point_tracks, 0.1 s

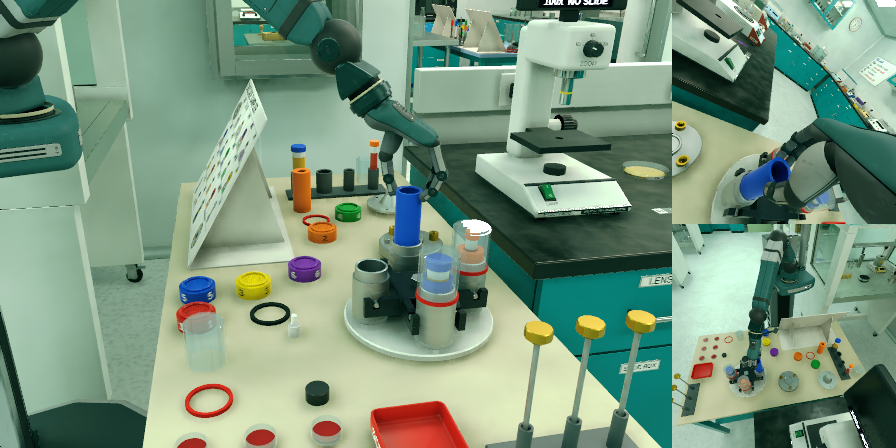R 113 -54 905, 0 92 39, 97 10 -24, 33, tips 15 22 124, 21 69 125, 4 69 126. Base. Camera 485, 0 -92 -39
0: (413.0, 109.3, 0.859)
1: (392.2, 186.3, 0.911)
2: (426.5, 189.2, 0.899)
3: (0.015, 0.022, 0.124)
4: (0.021, 0.069, 0.125)
5: (0.004, 0.069, 0.126)
base: (0.000, 0.000, 0.000)

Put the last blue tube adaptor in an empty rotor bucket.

0: (413.0, 109.3, 0.859)
1: (396.8, 186.6, 0.910)
2: (421.7, 188.7, 0.901)
3: (0.016, 0.035, 0.122)
4: (0.021, 0.060, 0.124)
5: (0.004, 0.064, 0.124)
